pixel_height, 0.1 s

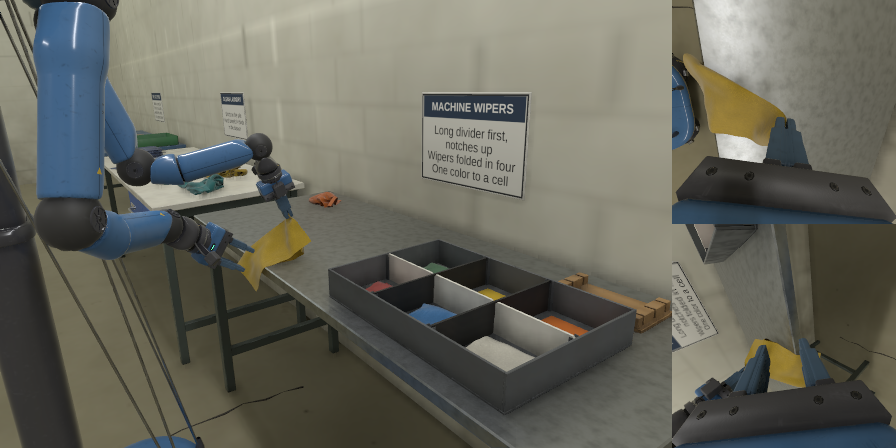R -252 423 1148, 62 57 54, -49 82 -30, 42. L -163 379 1401, 25 93 27, 87 -34 36, 2. Base. Camera 512, -1 29 96, 100 5 0

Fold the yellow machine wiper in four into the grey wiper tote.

R242257089 L289213128499499500498 B500500500
